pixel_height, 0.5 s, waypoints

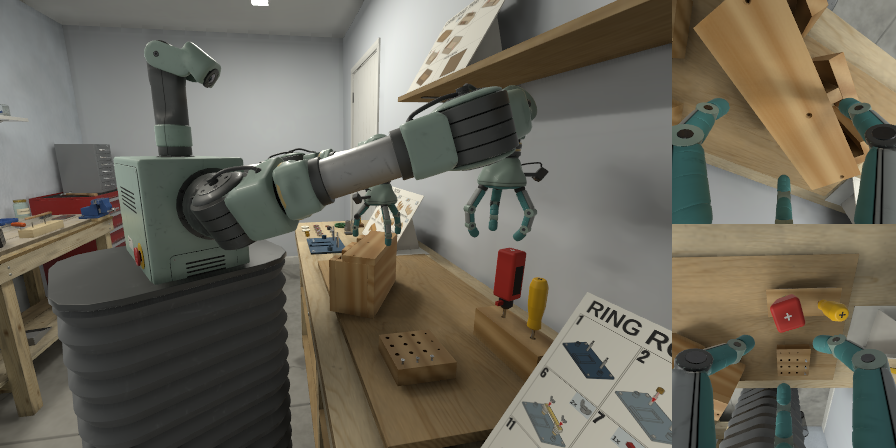R 334 168 666, -1 100 0, -35 -1 -94, 75, tips 0 -46 147, 39 23 146, -39 22 147. L 128 244 920, 2 100 -1, -93 2 37, 133, tips 0 75 146, 64 -38 146, -65 -37 146. Base. Camera 462, 0 22 97, 100 1 0

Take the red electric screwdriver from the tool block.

R512234281500468499501t500500500i500500500m500500500 L379231224500500500501t500500500i500499500m500500500 B500500500
